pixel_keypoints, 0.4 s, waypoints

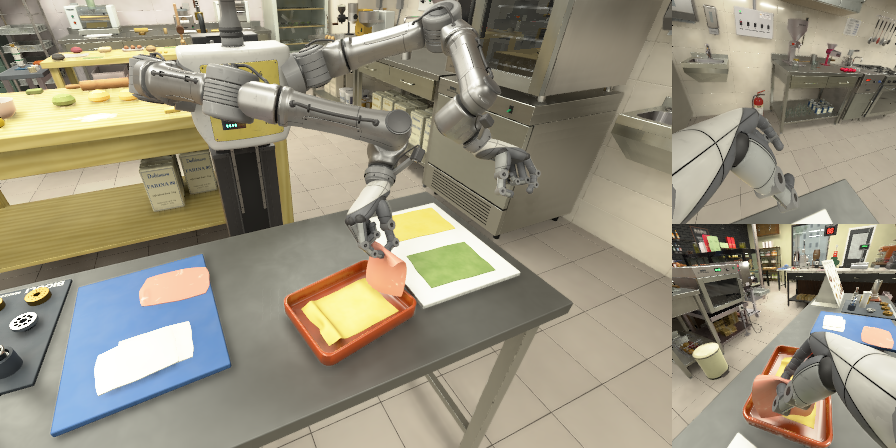R 94 60 675, 34 94 6, -83 33 -46, 0, tips 18 42 122, 19 59 125, 7 49 68, -11 47 60. L 427 -69 791, 22 97 -7, -94 20 -28, 24, tips 15 -23 122, 17 -78 123, 7 -47 80, -11 -43 71. Base. Camera 550, -1 -82 -57

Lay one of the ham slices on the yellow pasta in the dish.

R504496497530577498521585494t500505499i501494497m500499502r500499502 L669380500676457501689452499t500500501m500500500r500500500 B500500500
